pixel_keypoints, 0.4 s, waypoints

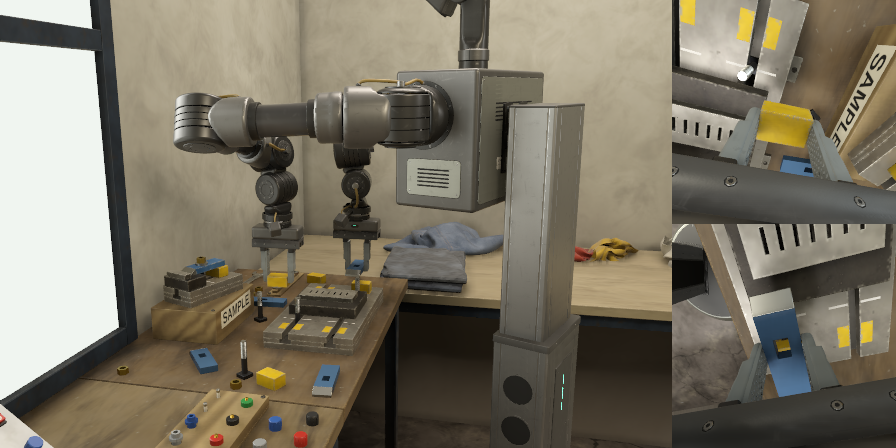R 53 104 1557, 1 98 21, -97 -4 25, 36. L -133 122 1441, 0 98 22, -98 -4 20, 47. Base. Camera 542, -1 -98 -21

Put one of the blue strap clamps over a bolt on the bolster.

R520490500530560500511559499 L450527454439603455464606454 B500500500
